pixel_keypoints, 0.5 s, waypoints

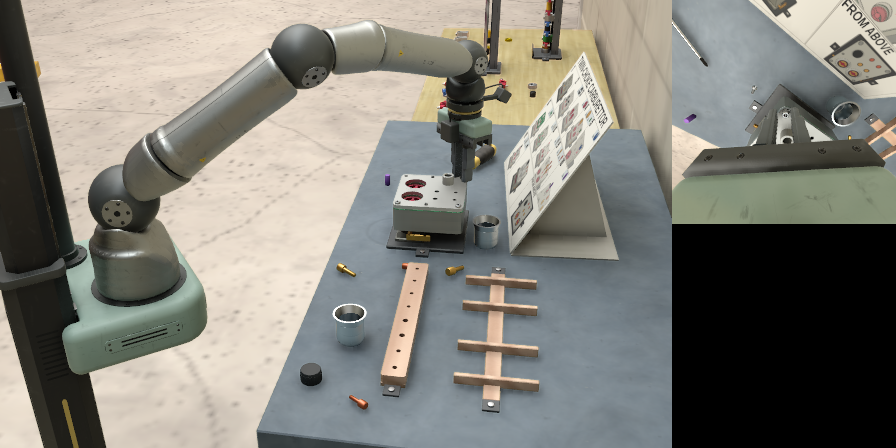R 248 -100 1554, 4 89 46, 51 38 -77, 19. Base. Camera 746, -4 -88 -47

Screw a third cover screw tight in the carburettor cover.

R627335500621420495629425504 B500500500
